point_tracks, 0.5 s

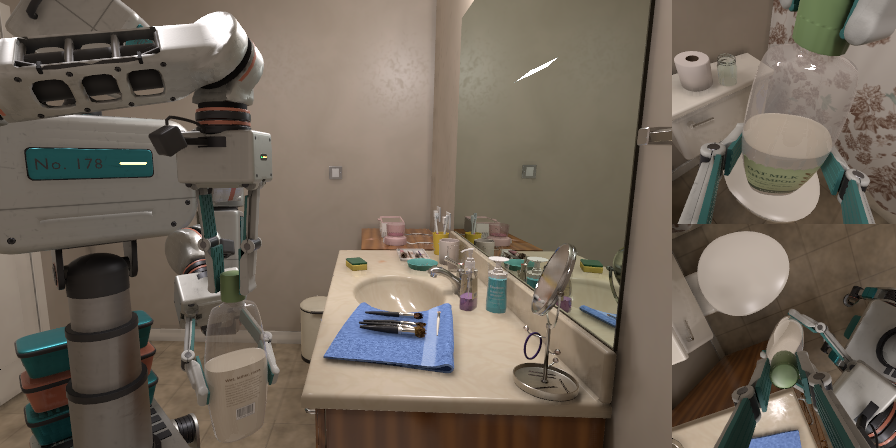R -132 67 497, 1 99 15, -98 -2 22, 29. L -129 204 519, 45 60 -66, -86 9 -51, 79. Camera 428, -1 -99 -15
0: (225.8, 180.9, 0.479)
1: (248.8, 277.5, 0.492)
2: (213.0, 275.4, 0.503)
10: (214.0, 309.5, 0.598)
11: (197.9, 388.9, 0.494)
12: (272.0, 367.3, 0.544)

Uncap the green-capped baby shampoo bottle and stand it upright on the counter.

0: (225.0, 178.8, 0.479)
1: (235.5, 272.4, 0.506)
2: (223.9, 276.4, 0.489)
10: (214.1, 309.7, 0.598)
11: (201.8, 388.0, 0.497)
12: (269.0, 368.4, 0.542)
